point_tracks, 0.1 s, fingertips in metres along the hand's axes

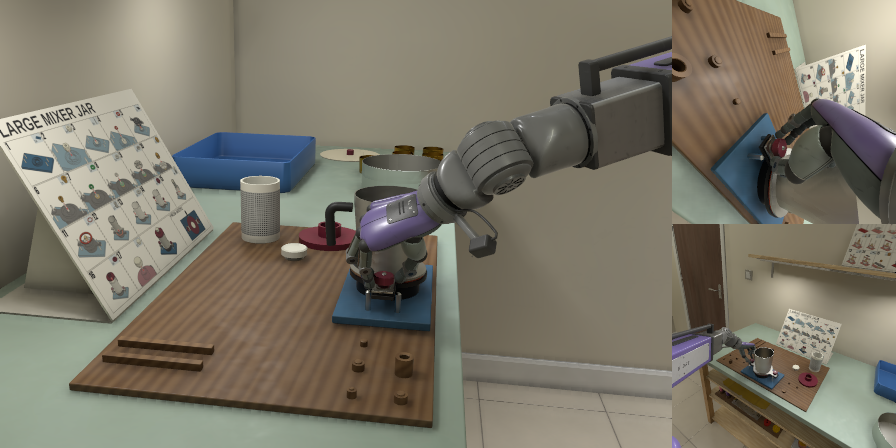R 64 69 898, -1 66 75, -100 -2 0, 26, tips 13 26 122, 24 67 123, 6 67 123, -8 28 67, -17 31 57. Base. Camera 406, 2 -95 -30
0: (389.6, 213.7, 0.808)
1: (400.4, 275.1, 0.898)
2: (365.9, 274.5, 0.898)
3 thumb: (0.013, 0.026, 0.122)
4 index: (0.024, 0.067, 0.123)
5 middle: (0.006, 0.067, 0.123)
6 ring: (-0.008, 0.028, 0.067)
7 little: (-0.017, 0.031, 0.057)
base: (0.000, 0.000, 0.000)

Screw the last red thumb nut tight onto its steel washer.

0: (408.0, 213.5, 0.812)
1: (404.3, 272.7, 0.908)
2: (364.7, 277.8, 0.889)
3 thumb: (0.014, 0.021, 0.121)
4 index: (0.024, 0.072, 0.123)
5 middle: (0.006, 0.074, 0.123)
6 ring: (-0.008, 0.030, 0.072)
7 little: (-0.017, 0.031, 0.065)
